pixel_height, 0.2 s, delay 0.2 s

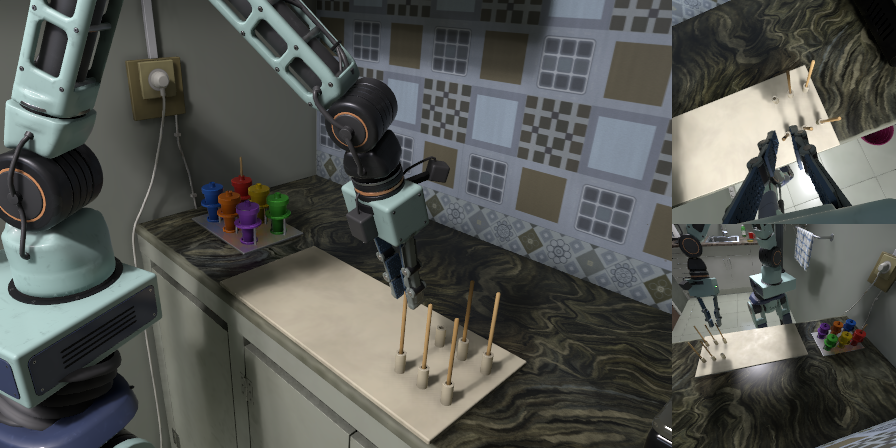R 108 399 653, 27 94 20, 58 0 -81, 23. Base. Camera 560, 1 42 91, 100 -2 0

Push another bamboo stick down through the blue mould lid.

R405294150500500500500 B500500500
